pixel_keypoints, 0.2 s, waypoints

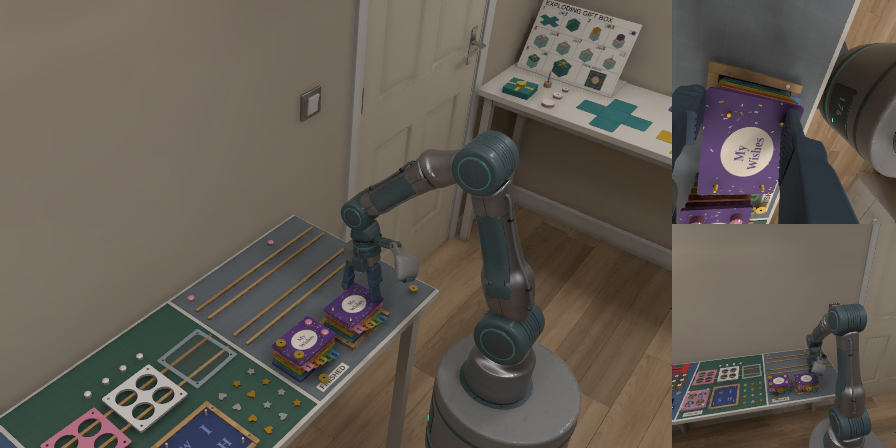R 96 182 1852, 14 86 49, 77 21 -60, 74. Base. Camera 2148, 4 -79 -61

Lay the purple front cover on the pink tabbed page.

R531546500523599499550612502 B500500500
